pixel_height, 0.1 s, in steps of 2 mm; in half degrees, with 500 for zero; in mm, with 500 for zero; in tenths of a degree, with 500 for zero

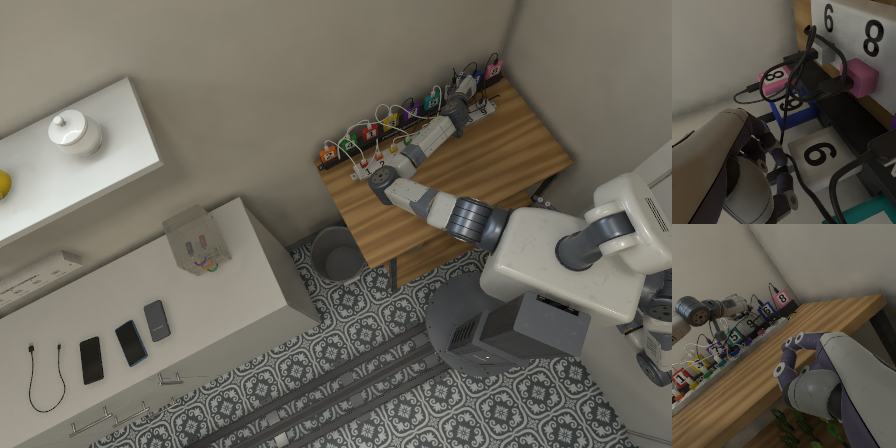R 460 1400 467, -90 20 39, 36 -17 92, 0, tips 33 78 94, 29 110 122, 6 40 64, -10 37 59, -22 37 54. L 246 1325 958, -38 44 82, -91 -4 -40, 2, tips 16 -34 107, 18 -57 109, 6 -45 62, -10 -43 56, -22 -42 51. Base. Camera 2256, -13 94 32, 99 13 0

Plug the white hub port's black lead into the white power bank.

R530216428t500500500i500500500m500499500r500500500l500500500 L453081468500500500498t503488493i503513492m500501501r500501500l501501501 B500500500
